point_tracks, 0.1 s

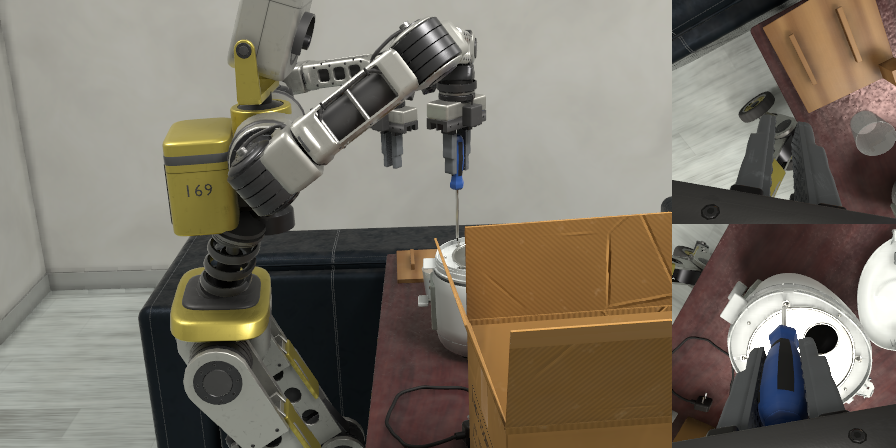R 216 -106 1735, 4 94 32, 71 -26 66, 24. L 122 -134 2087, 6 94 33, 71 19 -67, 15. Base. Camera 817, -7 -94 -33
0: (455.8, 97.8, 1.696)
1: (448.1, 166.6, 1.721)
2: (463.5, 161.3, 1.750)
10: (389.4, 105.9, 2.048)
11: (397.9, 161.8, 2.076)
12: (385.8, 159.4, 2.099)
base: (0.000, 0.000, 0.000)

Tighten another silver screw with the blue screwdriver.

0: (455.9, 98.0, 1.696)
1: (455.1, 165.7, 1.725)
2: (457.3, 162.7, 1.743)
10: (389.3, 106.0, 2.048)
11: (397.8, 161.9, 2.076)
12: (385.7, 159.6, 2.099)
